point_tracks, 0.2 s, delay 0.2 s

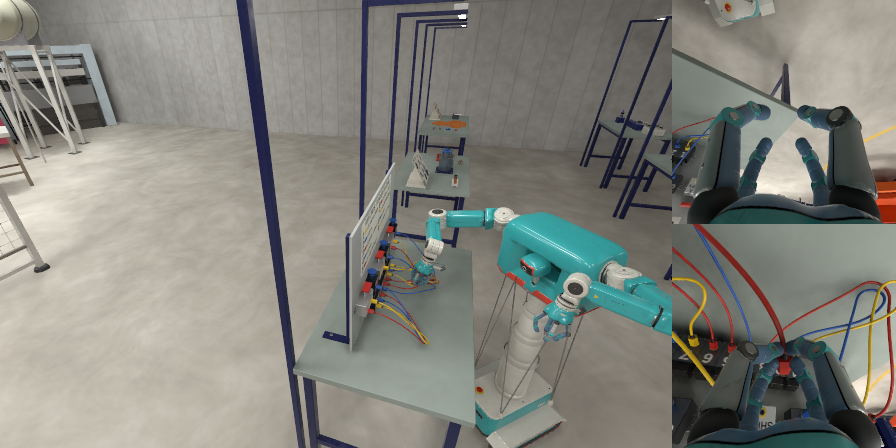R 400 285 1616, -24 85 47, -70 18 -69, 13, tips 0 -9 122, 10 0 122, 0 17 122, -16 0 123. L 740 384 1158, -18 88 45, 82 39 -42, 44, tips 0 28 123, 29 0 123, 0 -29 123, -29 0 123. Base. Camera 1230, -2 -88 -48
0: (425.7, 261.7, 1.560)
1: (418.3, 280.2, 1.628)
2: (414.8, 282.2, 1.605)
3: (0.000, -0.009, 0.122)
4: (0.010, 0.000, 0.122)
5: (0.000, 0.017, 0.122)
6: (-0.016, 0.000, 0.123)
10: (562.5, 306.3, 1.104)
11: (555.8, 337.2, 1.144)
12: (535.9, 327.7, 1.171)
13: (0.000, 0.028, 0.123)
14: (0.029, 0.000, 0.123)
15: (0.000, -0.029, 0.123)
16: (-0.029, 0.000, 0.123)
base: (0.000, 0.000, 0.000)

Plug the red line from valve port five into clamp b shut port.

0: (406.5, 257.8, 1.559)
1: (399.5, 275.9, 1.628)
2: (396.4, 276.5, 1.618)
3: (0.000, 0.013, 0.106)
4: (-0.021, 0.000, 0.096)
5: (0.000, -0.016, 0.099)
6: (0.016, 0.000, 0.099)
10: (562.4, 306.4, 1.104)
11: (555.7, 337.3, 1.144)
12: (535.9, 327.7, 1.171)
13: (0.000, 0.029, 0.123)
